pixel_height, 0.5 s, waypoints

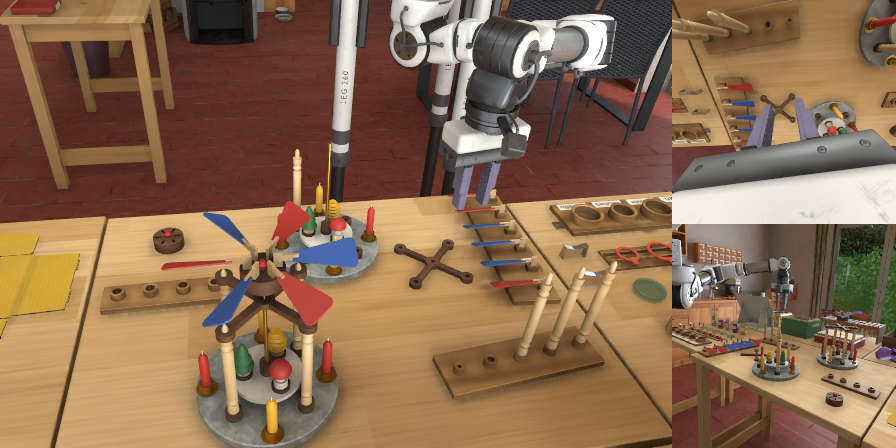R 220 447 682, 0 100 0, -94 0 -35, 30. Base. Camera 703, 3 59 80, 100 -5 0

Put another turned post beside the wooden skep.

R554262213500500499500
